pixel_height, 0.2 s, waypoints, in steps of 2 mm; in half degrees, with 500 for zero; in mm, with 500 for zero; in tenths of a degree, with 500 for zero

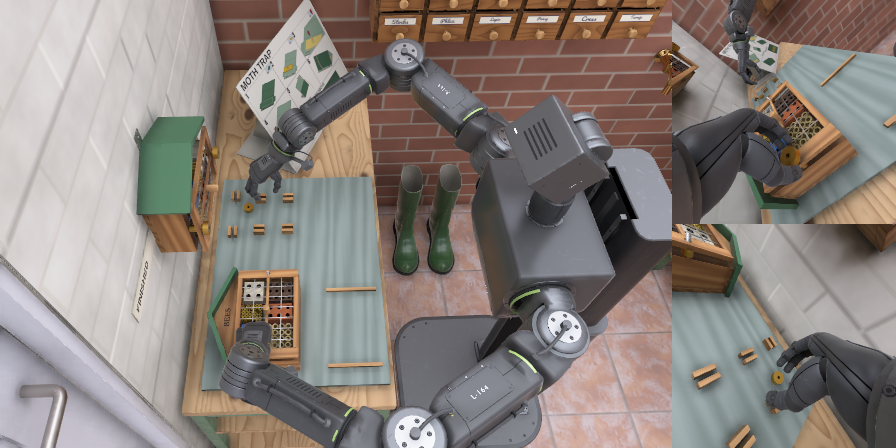R -168 1054 815, -1 100 -1, -91 -1 -41, 34, tips 12 16 105, 20 62 105, 5 62 105, -8 34 56, -18 33 50. L -139 1030 395, -2 100 4, 3 4 -100, 32, tips 13 -17 105, 20 -61 106, 6 -62 105, -9 -34 55, -18 -33 50. Base. Camera 1953, 1 83 56, 100 -1 0

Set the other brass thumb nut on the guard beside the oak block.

R249198431500513502501t500500500i500500500m500500500l500500500 L263348462500500500499t500500500i500500500m500500500r500500500l500500500 B500500500
